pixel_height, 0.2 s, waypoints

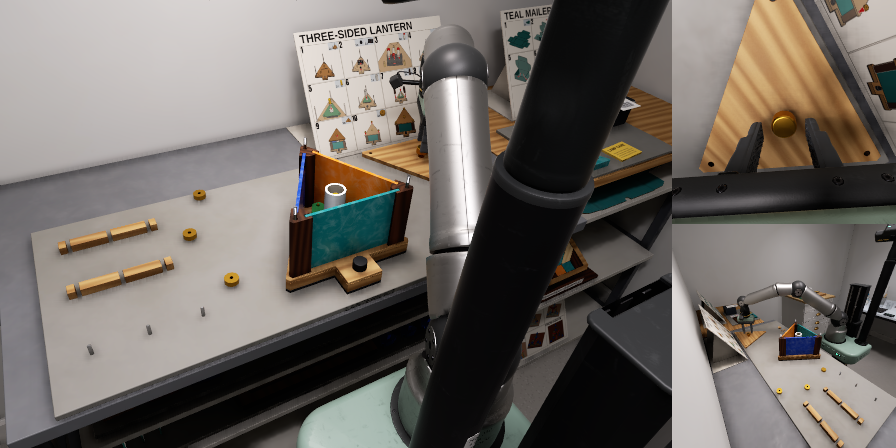R 245 598 1059, 0 100 0, 2 0 100, 44. Base. Camera 660, 4 63 77, 100 -6 0

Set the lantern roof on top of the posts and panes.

R421147045 B500500500
